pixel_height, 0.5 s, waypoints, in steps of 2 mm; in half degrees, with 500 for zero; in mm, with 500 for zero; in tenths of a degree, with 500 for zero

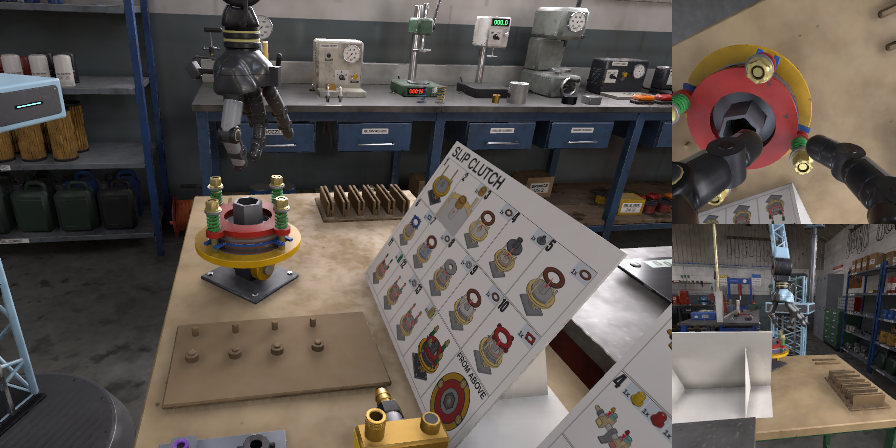R -150 241 825, 1 100 0, 28 -1 96, 34, tips 0 -29 176, 30 124 158, 0 28 178, -30 123 158. Base. Camera 1308, 2 41 91, 100 -4 0

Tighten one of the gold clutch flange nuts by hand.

R216157529499411501499t500500500i500501499m500500499r500501499 B500500500
